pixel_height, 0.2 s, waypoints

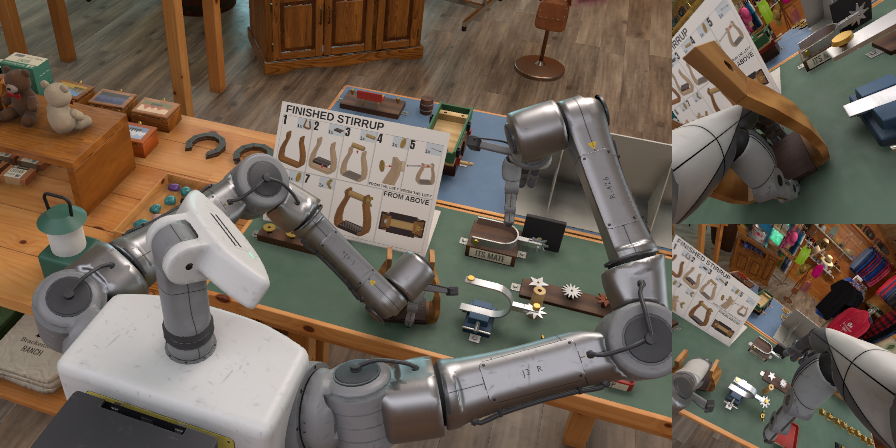R 332 782 1045, 0 100 0, 34 0 94, 104, tips 9 -10 133, 25 112 135, 7 113 135, -11 113 131. L 196 1168 1149, 3 100 2, -4 2 -100, 64, tips 12 -11 133, 25 -90 135, 7 -91 135, -11 -92 131. Base. Camera 1183, 2 63 78, 100 -3 0

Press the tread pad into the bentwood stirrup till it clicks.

R510197401500500500500t500500500 L409307016500500500485t503464494i499519498m500510499r500505500 B500500500
